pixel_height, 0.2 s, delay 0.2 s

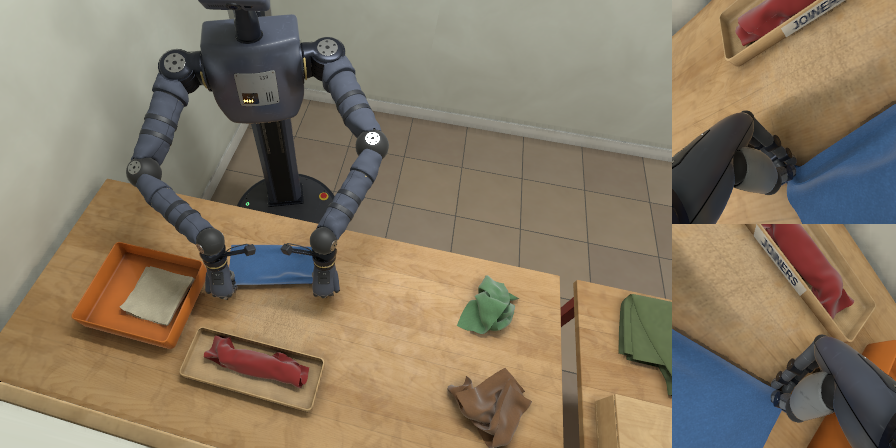R -330 1192 529, 0 94 34, 0 34 -94, 0, tips 15 35 124, 21 50 125, 3 51 125, -12 47 121, -28 49 109. L -60 1192 530, 0 94 34, 0 -34 94, 0, tips 14 -38 124, 21 -49 125, 4 -49 126, -12 -47 121, -28 -49 109. Base. Camera 1219, -1 85 53, 100 1 0

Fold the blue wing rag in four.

R231287025500500500499t502515495i499491497m501496498r500500500l500500500 L320287024500500500500t503485495i499508497m500504498r500500500l500500500 B500500500
